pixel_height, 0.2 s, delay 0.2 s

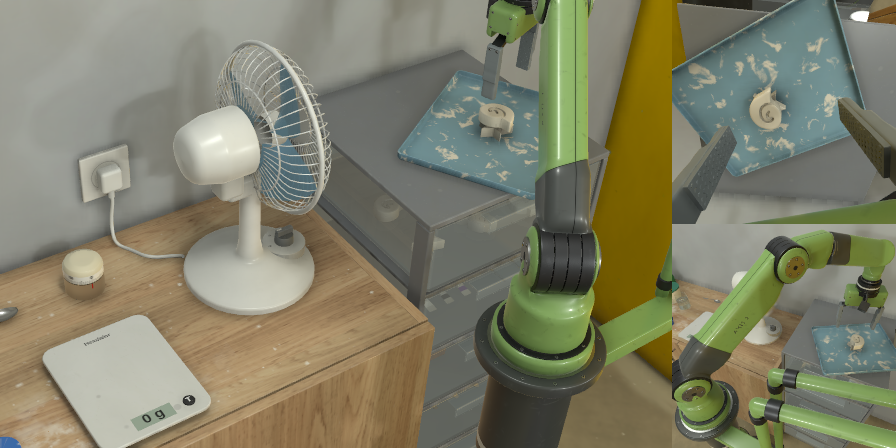R 324 925 1541, 1 100 0, -58 1 -81, 104. Camera 1205, 3 63 78, 100 -5 0

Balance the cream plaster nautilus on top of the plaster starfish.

done
